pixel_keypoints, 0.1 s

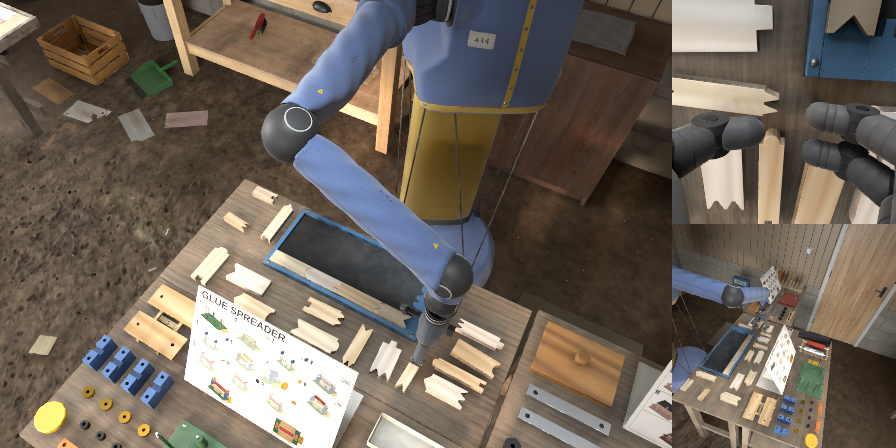R 231 309 1336, 1 58 82, 50 -71 50, 28, tips 0 -26 159, 15 25 160, -15 25 160. Base. Camera 1326, -1 -58 -81

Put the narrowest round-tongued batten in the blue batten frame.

R615670488604710489611686489t500500500i500500500m500500500 B500500500
